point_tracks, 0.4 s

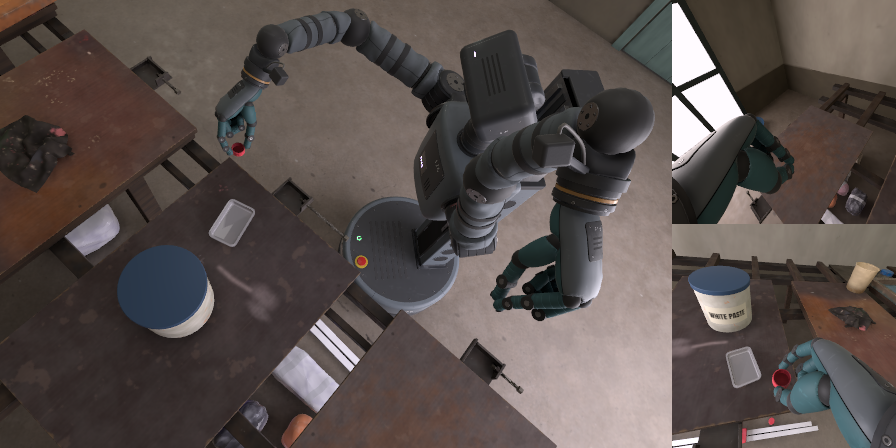R -203 -174 937, 7 73 68, -93 29 -22, 5, tips 14 40 124, 21 80 126, 5 40 64, -9 38 59, -21 38 55. L 198 90 504, -50 51 70, -36 -86 37, 0, tips 14 -39 123, 19 -49 125, 7 -43 68, -10 -41 61, -22 -40 55. Camera 1665, 15 -38 -91
0: (229.4, 91.8, 0.855)
1: (247.8, 141.9, 0.939)
2: (236.8, 144.7, 0.934)
3: (0.014, 0.040, 0.124)
4: (0.021, 0.080, 0.126)
5: (0.005, 0.040, 0.064)
6: (-0.009, 0.038, 0.059)
7: (-0.021, 0.038, 0.055)
10: (598.2, 252.9, 0.420)
11: (499.1, 292.0, 0.508)
12: (507.7, 307.7, 0.501)
13: (0.014, -0.039, 0.123)
14: (0.019, -0.049, 0.125)
15: (0.007, -0.043, 0.068)
16: (-0.010, -0.041, 0.061)
17: (-0.022, -0.040, 0.055)

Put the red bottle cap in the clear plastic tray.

0: (219.5, 139.6, 0.847)
1: (240.9, 184.1, 0.934)
2: (232.4, 187.7, 0.929)
3: (0.015, 0.043, 0.123)
4: (0.021, 0.077, 0.126)
6: (-0.010, 0.038, 0.059)
7: (-0.020, 0.038, 0.055)
10: (598.6, 253.7, 0.421)
11: (499.4, 292.7, 0.508)
12: (508.0, 308.4, 0.501)
13: (0.014, -0.042, 0.122)
14: (0.018, -0.051, 0.125)
16: (-0.010, -0.041, 0.062)
17: (-0.021, -0.040, 0.056)
